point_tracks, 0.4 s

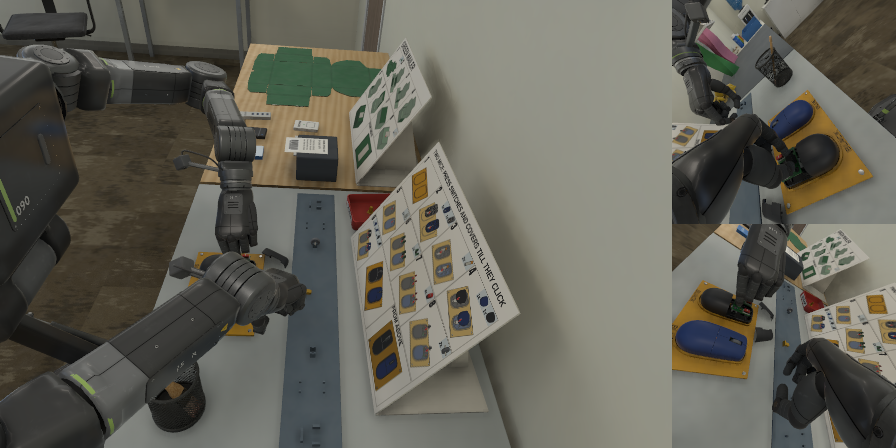R -112 160 746, -7 76 65, 35 -59 73, 5, tips 17 32 106, 18 62 108, 6 43 74, -10 40 66, -22 39 59. L -206 65 883, -2 78 63, -6 -63 77, 2, tips 15 -35 124, 16 -57 125, 7 -45 63, -10 -43 56, -22 -42 51. Base. Camera 1493, 7 -76 -65
0: (267.4, 268.8, 0.668)
1: (265.8, 323.1, 0.737)
2: (272.7, 311.9, 0.755)
3: (0.017, 0.032, 0.106)
4: (0.018, 0.062, 0.108)
5: (0.006, 0.043, 0.074)
6: (-0.010, 0.040, 0.066)
7: (-0.022, 0.039, 0.059)
10: (224.2, 207.7, 0.808)
11: (233.1, 251.6, 0.892)
12: (231.9, 259.0, 0.875)
13: (0.015, -0.035, 0.124)
14: (0.016, -0.057, 0.125)
15: (0.007, -0.045, 0.063)
16: (-0.010, -0.043, 0.056)
17: (-0.022, -0.042, 0.051)
base: (0.000, 0.000, 0.000)

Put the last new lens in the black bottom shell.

0: (267.4, 268.6, 0.668)
1: (265.7, 323.0, 0.737)
2: (272.7, 311.8, 0.756)
5: (0.006, 0.044, 0.074)
7: (-0.021, 0.039, 0.059)
10: (225.0, 210.8, 0.815)
11: (233.4, 255.0, 0.897)
12: (232.3, 261.7, 0.882)
13: (0.016, -0.045, 0.121)
14: (0.017, -0.048, 0.122)
15: (0.007, -0.045, 0.064)
16: (-0.011, -0.043, 0.056)
17: (-0.021, -0.042, 0.051)
